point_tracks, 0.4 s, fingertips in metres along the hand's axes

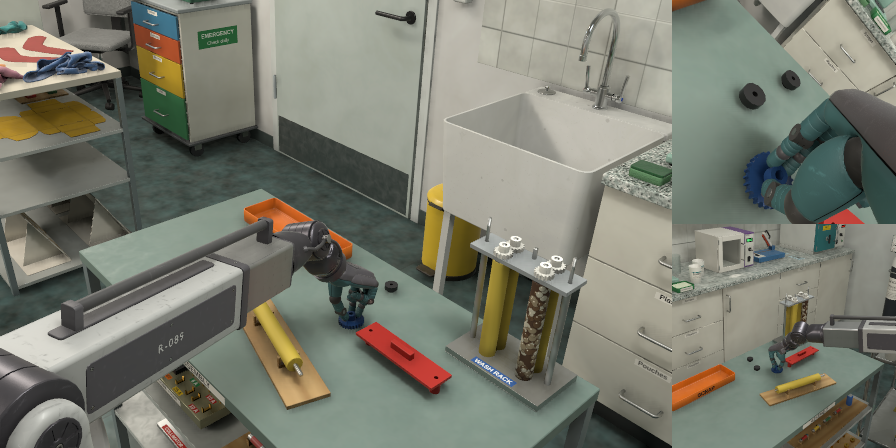R 29 170 1313, 3 90 44, 76 -31 57, 10, tips 16 33 122, 23 57 122, 7 59 122, -8 28 64, -17 31 56. Base. Camera 818, 2 -87 -49
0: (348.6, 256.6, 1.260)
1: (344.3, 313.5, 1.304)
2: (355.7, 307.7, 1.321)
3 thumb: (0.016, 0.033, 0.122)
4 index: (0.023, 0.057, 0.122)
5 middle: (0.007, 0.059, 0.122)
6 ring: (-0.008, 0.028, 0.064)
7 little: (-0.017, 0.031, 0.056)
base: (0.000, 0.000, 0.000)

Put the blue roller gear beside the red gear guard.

0: (348.5, 259.4, 1.262)
1: (346.1, 315.2, 1.309)
2: (353.8, 311.2, 1.321)
3 thumb: (0.017, 0.044, 0.119)
4 index: (0.022, 0.053, 0.121)
5 middle: (0.006, 0.053, 0.120)
6 ring: (-0.008, 0.029, 0.063)
7 little: (-0.017, 0.031, 0.058)
